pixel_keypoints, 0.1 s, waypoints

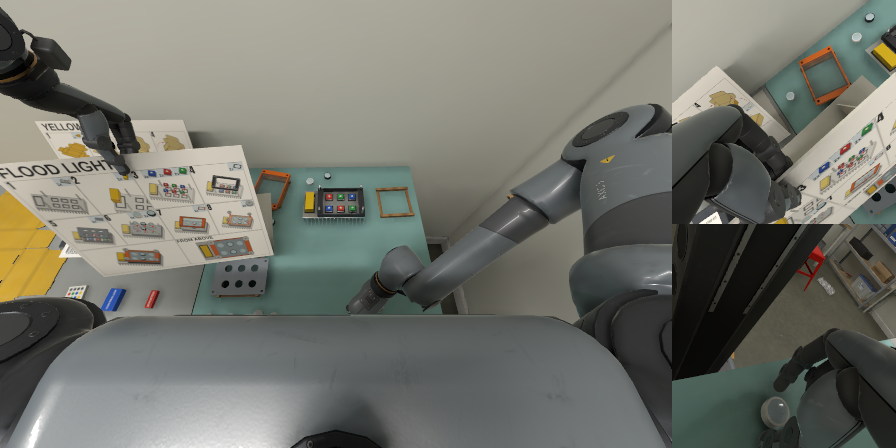R 77 250 621, 1 46 89, -76 58 -29, 23, tips 17 19 124, 26 73 125, 6 44 74, -13 40 67. L -384 -108 411, 2 85 52, 4 52 -85, 0, tips 17 -37 123, 24 -52 125, 6 -50 125, -14 -42 56. Base. Head 0 62. Camera 690, 0 -47 -88

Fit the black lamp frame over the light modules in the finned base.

R532625500531627498522639502t500506500i499496500m500500500r500500500 L251296495285413491295408502t502475489i499513494m500510495r500500500 B500500500 E500500
